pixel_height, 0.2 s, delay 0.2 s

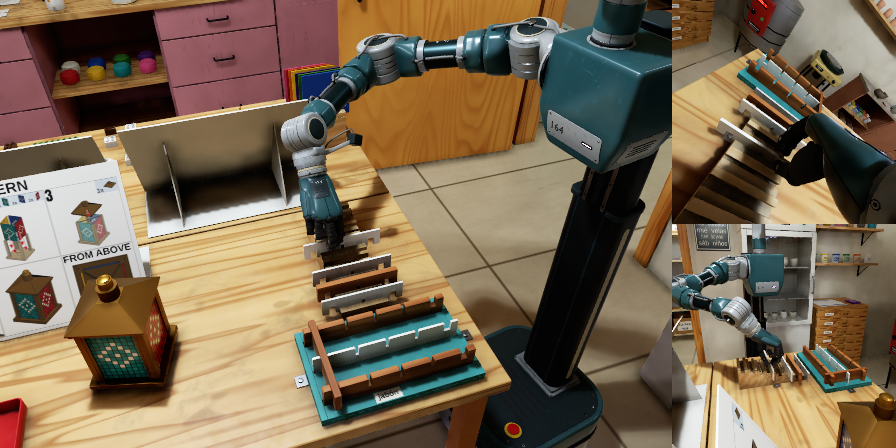R -31 763 863, 1 100 0, 31 -1 -95, 11, tips 15 34 124, 24 60 125, 6 60 125, -10 40 66, -21 39 60. Base. Camera 849, -2 64 76, 100 3 0

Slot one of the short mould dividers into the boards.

R330239077500500500489t500507500i500493500m500493500r500500500l500500500 B500500500
